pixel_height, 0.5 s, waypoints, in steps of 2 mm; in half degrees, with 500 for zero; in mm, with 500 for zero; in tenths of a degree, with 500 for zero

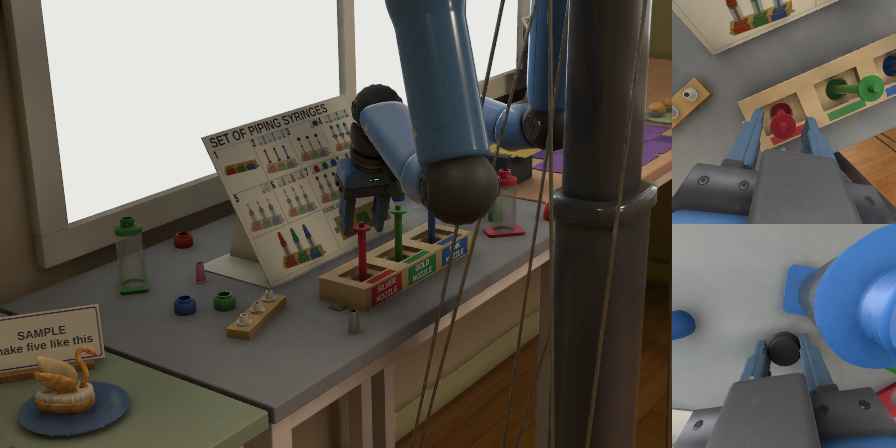R 202 670 2077, 6 99 16, 93 0 -36, 36. L 24 567 1642, -12 94 32, 94 1 33, 46. Base. Camera 1554, -1 33 95, 100 3 0

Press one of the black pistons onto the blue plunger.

R440170482495445500464 L324203514500500499523 B500500500
